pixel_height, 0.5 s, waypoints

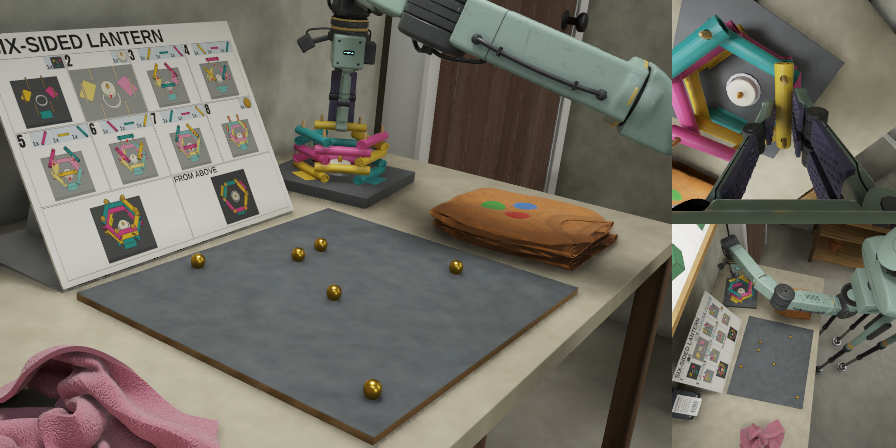R 36 316 1446, 0 100 0, -5 0 100, 16. Base. Camera 415, 3 33 94, 100 -8 0

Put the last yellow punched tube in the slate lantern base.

R340119098500500500515
